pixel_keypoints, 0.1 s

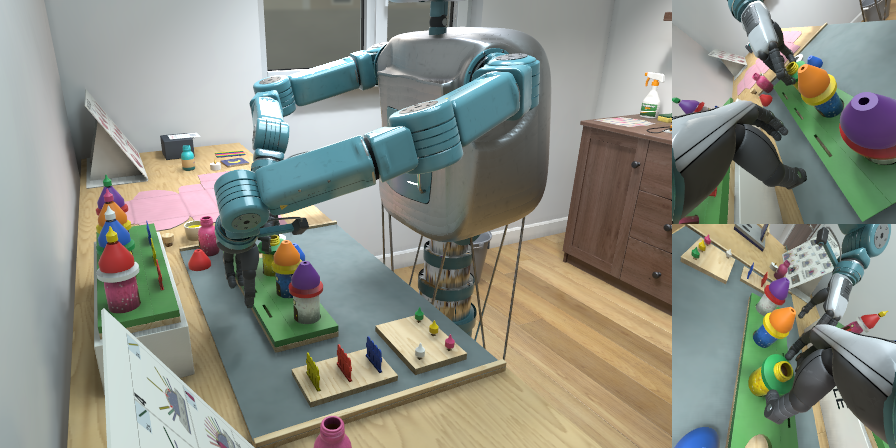R -128 42 1045, 1 92 38, -11 38 -92, 36, tips 15 12 115, 15 81 115, 7 45 63. L -158 111 891, 1 93 38, 40 34 -85, 59, tips 15 -10 124, 21 -84 125, 4 -85 125. Base. Camera 520, -1 -93 -37

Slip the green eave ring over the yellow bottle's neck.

R432441498439517501431536495t500494506i500506507m500499506 L402499500413613497402580502t500500500i500500500m500500500
